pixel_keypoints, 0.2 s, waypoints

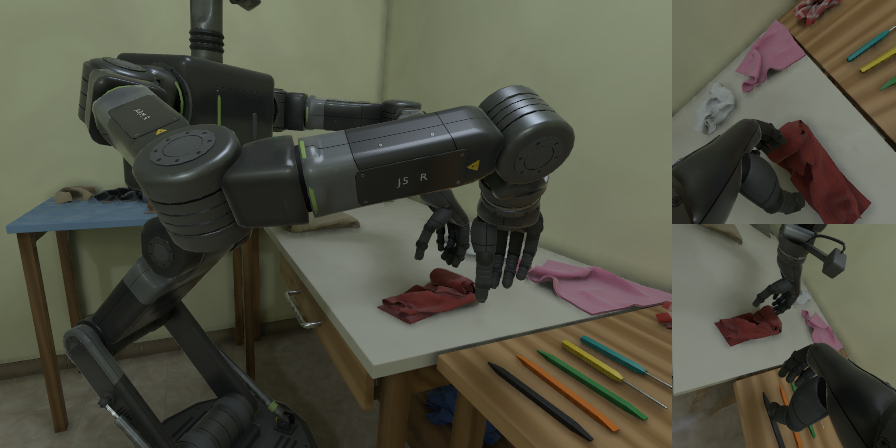R 196 79 503, -3 96 26, 44 -22 87, 37, tips 15 21 124, 21 73 125, 4 73 125, -12 73 122, -28 75 109. L 197 63 734, -28 95 14, -86 -18 -47, 73, tips 15 -3 124, 21 -91 125, 4 -91 125, -13 -91 122, -27 -89 109. Base. Camera 1139, 4 -96 -26

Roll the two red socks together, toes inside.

R659455500644600496648575504t500500500i500500500m500499500r500499500l500500500 L623459505586542505618551502t500500500i500500500m500500500r500500500l499497499 B500500500
